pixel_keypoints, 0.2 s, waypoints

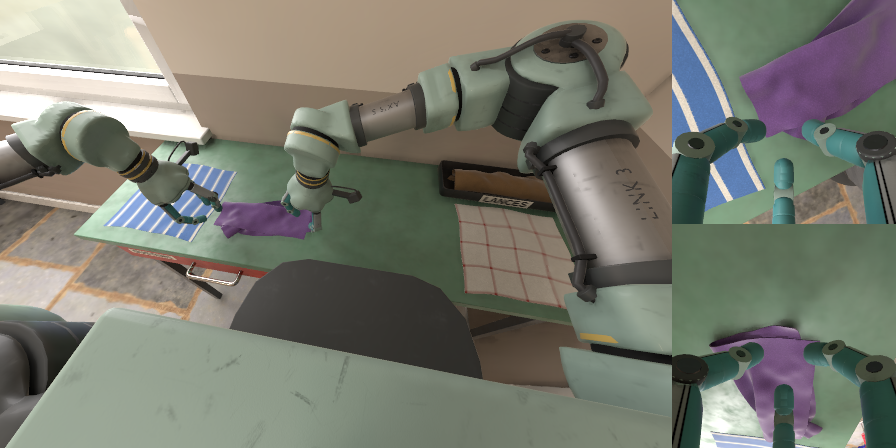R -67 -22 544, -15 43 89, -62 66 -43, 39, tips 0 -28 147, 24 14 146, -24 14 147. L -315 -38 550, 28 42 86, 96 -10 -26, 35, tips 0 26 147, 22 -13 146, -22 -13 147. Base. Head 10 56. Camera 1244, 0 -56 -83

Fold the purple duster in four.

R464448511473477508461500517t500500500i500500500m500500500 L336431541386475529371477526t500500500i500500500m500500500 B500500500
